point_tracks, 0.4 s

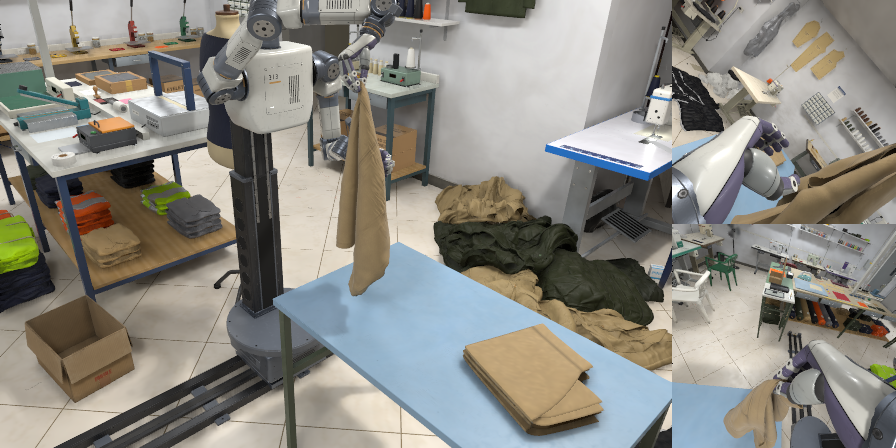R 60 -360 1414, 13 98 15, -92 17 -34, 0, tips 16 40 126, 23 53 126, 4 48 125, -13 47 122, -28 49 110. L 127 -189 1695, -3 46 -89, -100 -1 3, 44, tips 15 -17 124, 21 -76 125, 4 -76 125, -12 -77 122, -28 -79 109. Base. Camera 1725, 0 -89 -46
0: (352.2, 38.9, 1.396)
1: (361.2, 85.7, 1.418)
2: (354.3, 86.3, 1.411)
3: (0.016, 0.040, 0.126)
4: (0.023, 0.053, 0.126)
5: (0.004, 0.048, 0.125)
6: (-0.013, 0.047, 0.122)
7: (-0.028, 0.049, 0.110)
10: (373.9, 150.1, 1.802)
11: (365.1, 163.0, 1.696)
12: (385.4, 163.1, 1.694)
13: (0.015, -0.017, 0.124)
14: (0.021, -0.076, 0.125)
15: (0.004, -0.076, 0.125)
16: (-0.012, -0.077, 0.122)
17: (-0.028, -0.079, 0.109)
base: (0.000, 0.000, 0.000)

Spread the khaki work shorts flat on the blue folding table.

0: (352.0, 38.6, 1.396)
1: (361.1, 85.3, 1.418)
2: (354.2, 86.0, 1.411)
3: (0.020, 0.080, 0.105)
4: (0.018, 0.029, 0.116)
5: (0.005, 0.039, 0.120)
6: (-0.013, 0.048, 0.122)
10: (373.9, 150.0, 1.802)
11: (365.0, 162.8, 1.697)
12: (385.4, 162.9, 1.695)
